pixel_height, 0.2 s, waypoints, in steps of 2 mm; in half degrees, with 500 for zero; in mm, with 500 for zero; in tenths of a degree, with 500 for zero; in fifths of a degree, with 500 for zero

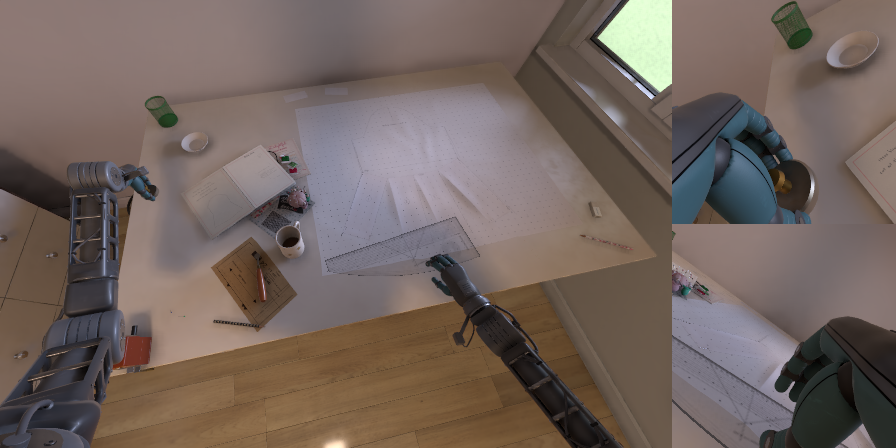R 289 729 196, -20 85 49, -30 -53 79, 36, tips 15 21 124, 21 73 125, 4 72 125, -12 73 122. L -590 658 437, 0 100 0, 56 0 -83, 44, tips 16 -17 124, 22 -76 125, 5 -76 125, -12 -69 122. Base. Head 12 64. Camera 1557, 0 90 44, 100 0 0

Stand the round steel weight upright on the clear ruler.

R434271414500500500501t500500500i500500500m500500500r500500500 L155189451500500500486t502472493i499518496m500512496r500500500 B500500500
